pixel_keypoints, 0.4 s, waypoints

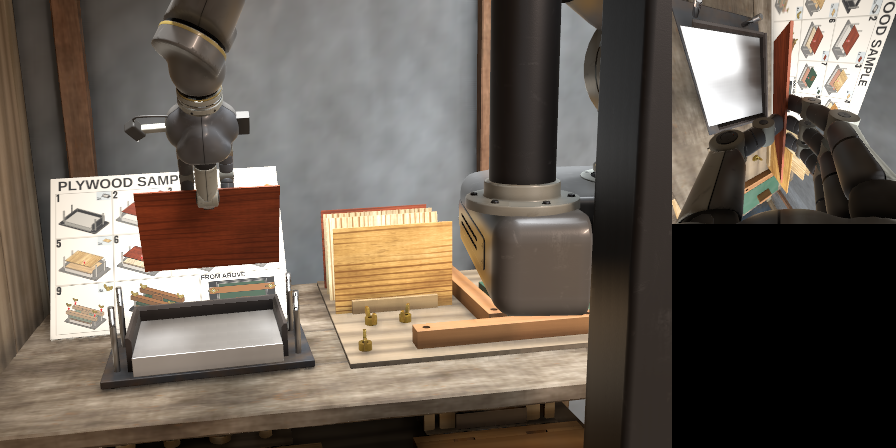R -196 -49 1076, -8 65 76, -16 -76 63, 0, tips 0 -12 175, 30 8 178, 0 8 178, -30 8 178. Base. Camera 1265, -3 -98 -21

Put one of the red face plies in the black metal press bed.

R358412500364501501363487501t500524487i500487494m500487495r500487495 B500500500
